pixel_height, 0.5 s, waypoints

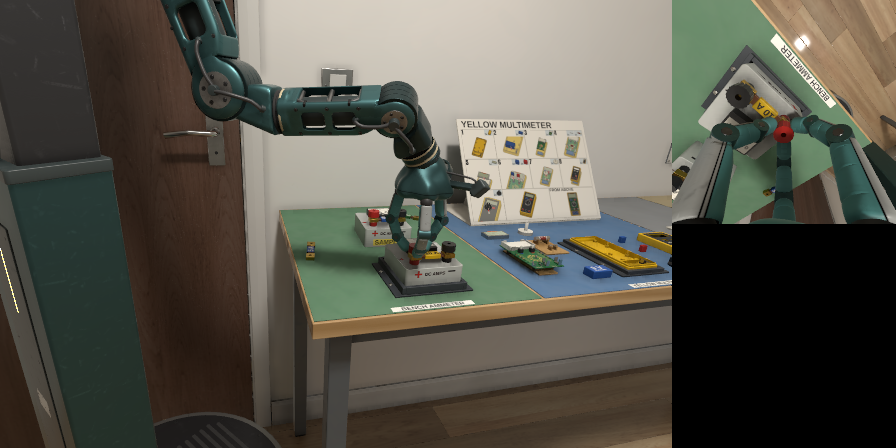R 151 268 637, -1 100 0, -88 0 -47, 20, tips 0 -18 152, 15 9 152, -16 9 152. Base. Camera 352, 1 34 94, 100 -3 0

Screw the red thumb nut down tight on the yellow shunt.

R415244085500528499509t500496500i504502500m496502500 B500500500
